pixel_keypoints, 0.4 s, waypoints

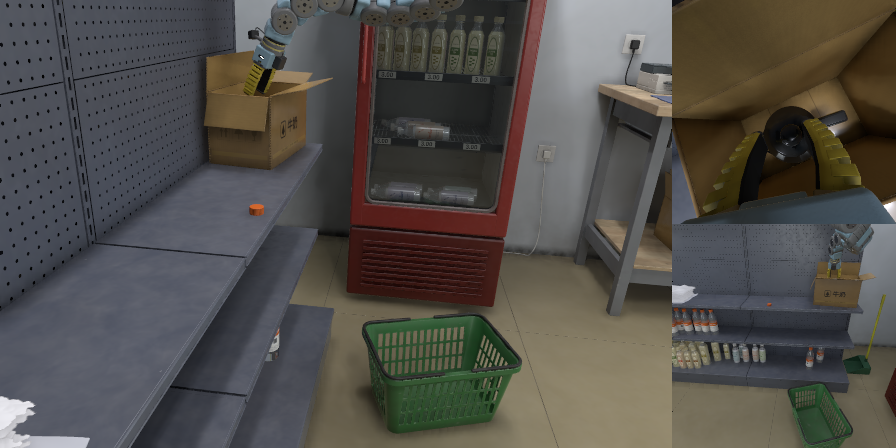R -232 -381 1520, -42 76 50, 42 -33 85, 48. Base. Camera 1168, 4 -93 -37

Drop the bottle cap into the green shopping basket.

R435223438412286440423283438 B500500500
